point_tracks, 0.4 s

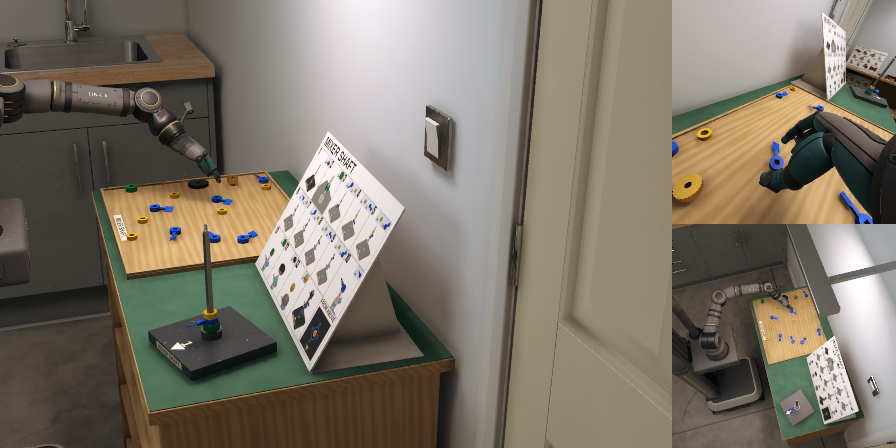R -287 -113 2099, 42 70 57, 53 32 -78, 32, tips 13 9 105, 13 70 105, 5 37 62. Base. Camera 760, 0 -93 -38
0: (184.1, 134.5, 2.030)
1: (206.2, 170.9, 2.119)
2: (215.6, 177.1, 2.079)
3: (0.013, 0.009, 0.105)
4: (0.013, 0.070, 0.105)
5: (0.005, 0.037, 0.062)
base: (0.000, 0.000, 0.000)

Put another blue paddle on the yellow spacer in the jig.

0: (184.8, 137.9, 2.034)
1: (206.8, 173.8, 2.124)
2: (216.5, 180.0, 2.084)
3: (0.013, 0.009, 0.104)
